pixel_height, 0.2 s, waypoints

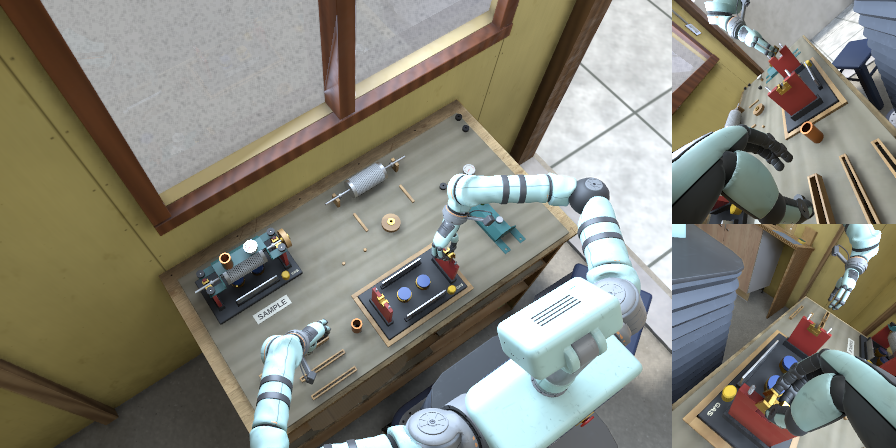R 260 1461 617, 26 95 -14, -81 13 -58, 8, tips 13 31 104, 20 51 105, 5 51 105. L -85 1477 387, 1 100 0, -57 0 -82, 43, tips 13 -11 104, 21 -67 105, 5 -67 105. Base. Camera 1609, -2 90 44, 100 3 0

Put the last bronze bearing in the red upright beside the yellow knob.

R447252146503500502492t501508497i499496499m500497499 L316341132500500500501t500500500i500500500m500501500 B500500500
